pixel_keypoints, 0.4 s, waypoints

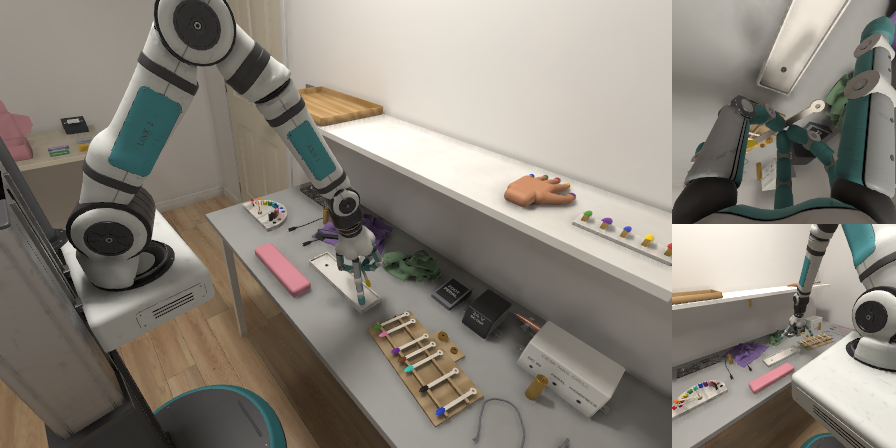R 75 124 877, 25 73 64, 94 -34 1, 6, tips 0 -11 133, 107 -35 135, 7 9 133, -7 9 133, -103 -34 136. Base. Camera 745, 4 -82 -57

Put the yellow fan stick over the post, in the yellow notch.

R494494573501539569505534576t500502499i500500500m499499498r501498498l500500500 B500500500
